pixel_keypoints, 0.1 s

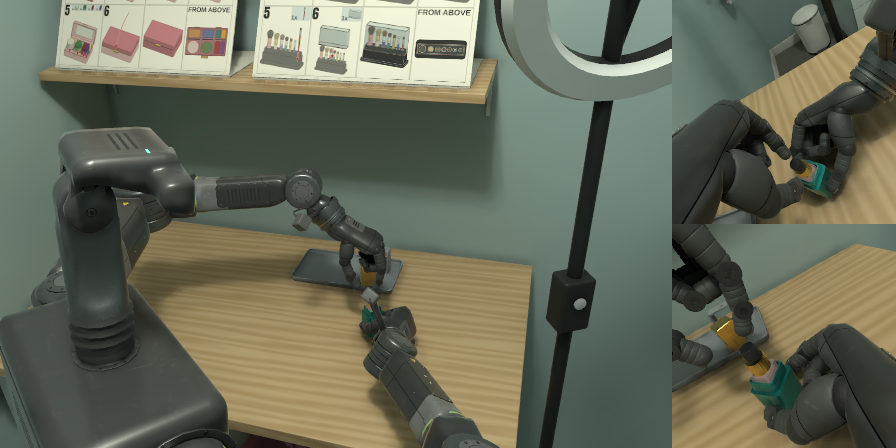R 75 194 1249, -48 11 87, 81 -32 49, 16, tips 15 26 124, 15 69 125, 7 45 63, -10 43 55, -22 42 51. L 59 115 1212, 11 91 39, -97 2 23, 12, tips 15 -28 124, 15 -65 125, 6 -44 74, -10 -40 66, -21 -40 60. Base. Camera 1616, -5 -87 -49

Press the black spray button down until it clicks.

R571646501532647504540640498t501522493i503480494m500499500r500500500l500500500 L529504498525587498544588497t500500500i500499500m500500500r500500499l500500500 B500500500
